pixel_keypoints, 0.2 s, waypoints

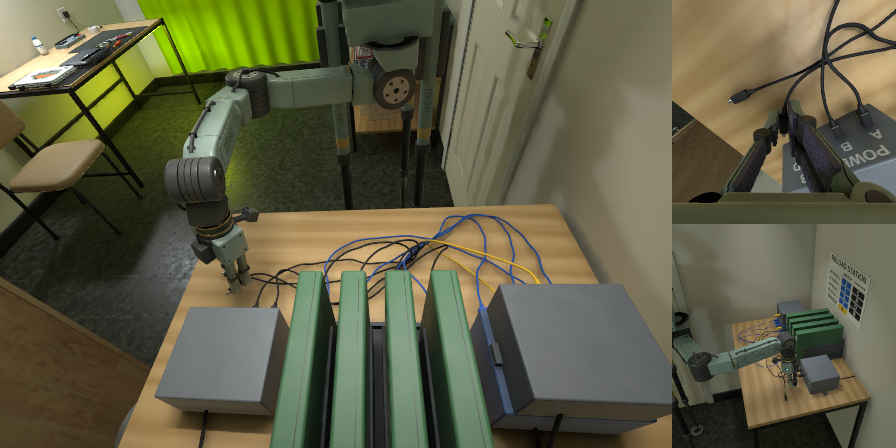R -202 114 651, 4 74 68, 78 40 -48, 11. Camera 592, -11 -66 -74

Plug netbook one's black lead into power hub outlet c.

R384520500398580492407584504
